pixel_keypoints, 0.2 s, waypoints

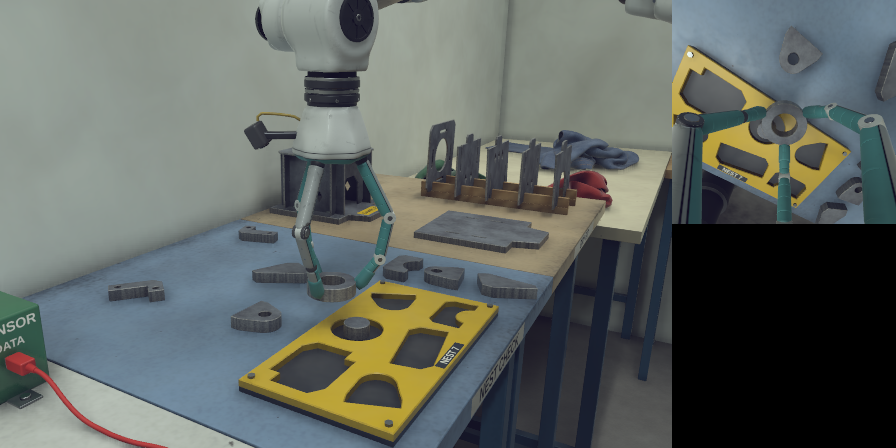R -6 65 701, -1 96 29, 45 -25 86, 51, tips 0 -31 198, 27 17 199, -28 17 199. Base. Camera 1185, 0 -96 -28

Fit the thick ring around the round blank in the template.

R519458471508624480528598464t500524494i466479487m533481488 B500500500
